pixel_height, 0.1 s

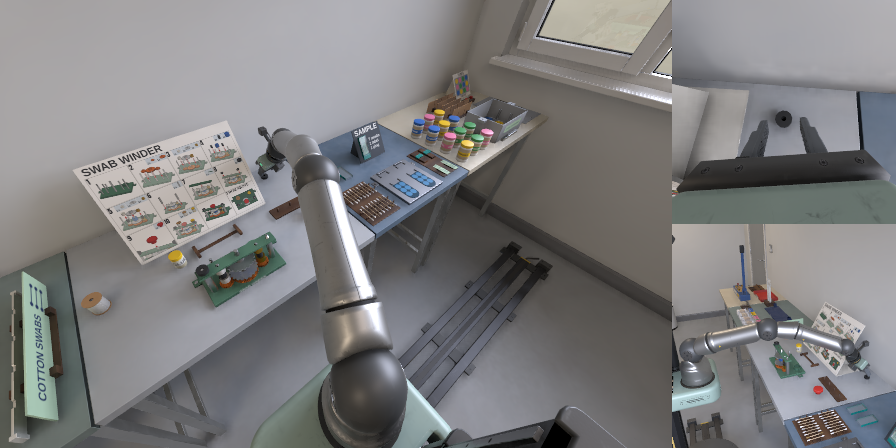R -272 622 867, -47 79 40, 65 0 76, 45. Base. Camera 675, 0 73 68, 100 0 0

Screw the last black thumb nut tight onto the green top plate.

R265170043
